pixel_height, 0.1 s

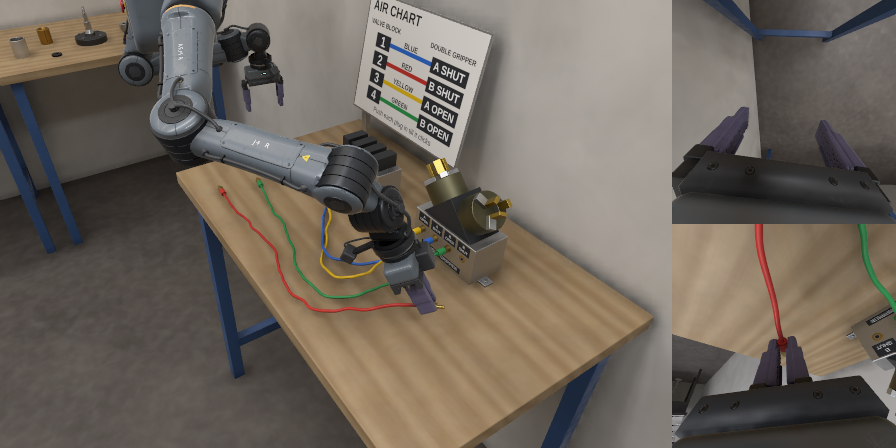R 149 651 635, 44 90 -6, 13 0 99, 13. L -232 705 1558, 0 100 0, -92 0 -39, 94. Base. Camera 747, 0 61 80, 100 1 0

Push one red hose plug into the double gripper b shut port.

R434290096501481500487 L264103042 B500500500
